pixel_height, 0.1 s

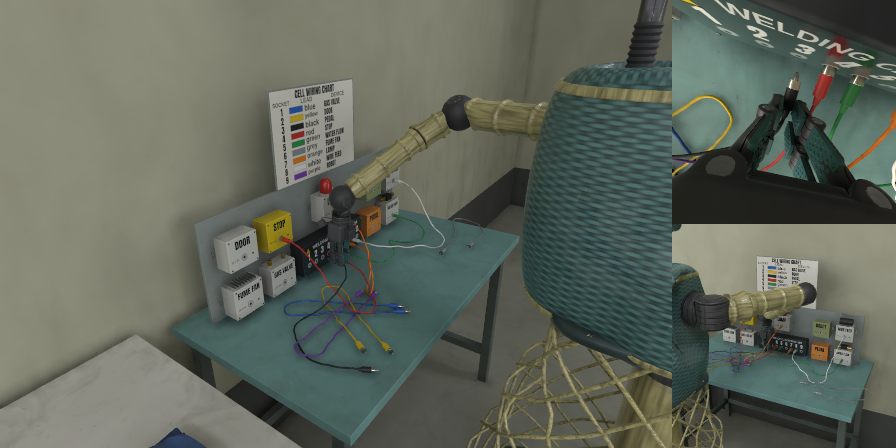R -13 713 1337, -7 100 5, 61 0 80, 14. Base. Camera 775, -1 40 92, 100 3 0

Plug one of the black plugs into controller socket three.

R336257063499500499486 B500500500
